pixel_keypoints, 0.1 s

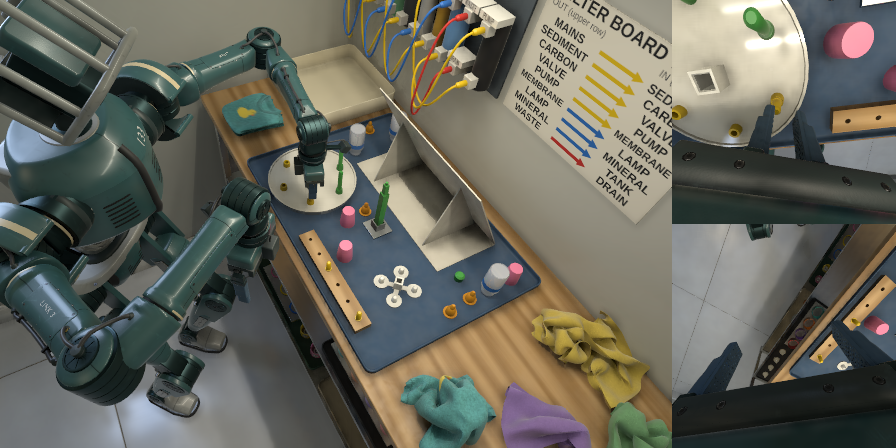R -152 89 900, -6 60 80, 28 -76 59, 110. L -63 -90 1243, -5 60 80, 14 79 -59, 24. Base. Camera 1877, 6 -60 -80

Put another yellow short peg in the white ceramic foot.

R415513500 L480409464481469465480446469
